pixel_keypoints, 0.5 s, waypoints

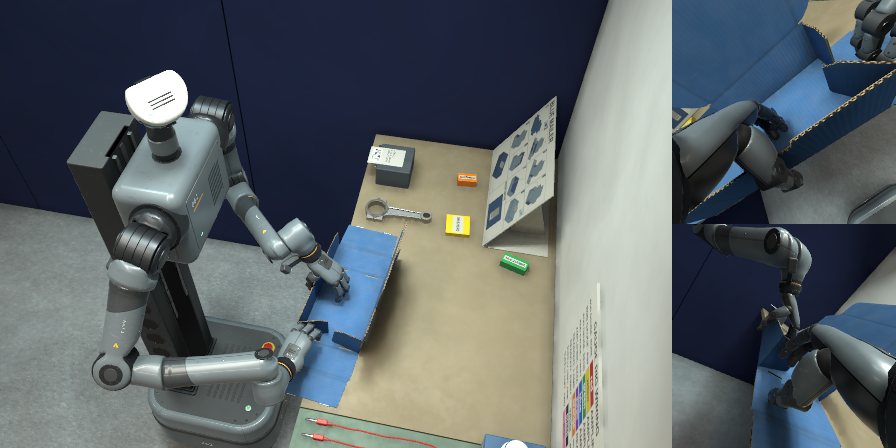R -89 320 1778, 24 20 95, 37 -92 10, 48, tips 16 15 123, 27 82 124, 6 78 124, -15 78 121. L -32 191 1902, -11 61 78, -95 -31 11, 65, tips 17 -6 123, 27 -89 125, 6 -86 124, -16 -82 121. Base. Camera 2406, -2 -64 -77

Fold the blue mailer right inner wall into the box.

R413737461435743463447714453t500500500i500496500m500500500r500500500 L492566503475593502500607504t500499500i500501500m500500500r500500500 B500500500
